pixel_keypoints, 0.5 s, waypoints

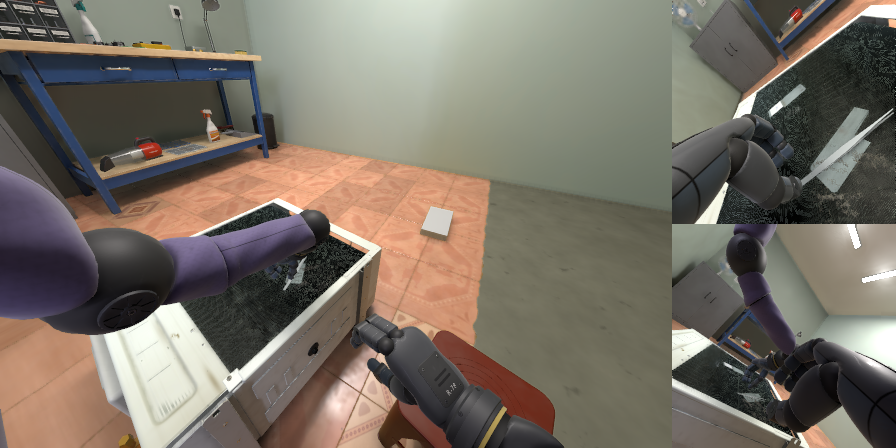R 46 178 312, -44 28 85, -39 -92 11, 23, tips 16 21 106, 26 59 106, 7 59 106. L -136 127 580, -1 83 56, 95 17 -24, 24, tips 17 -20 105, 26 -60 107, 7 -60 107. Camera 780, 0 -83 -56

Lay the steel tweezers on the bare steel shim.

R602726498538710500526666501t500500500i500500500m500501500 L435478423452545429433539434t500500500i500501500m500501500
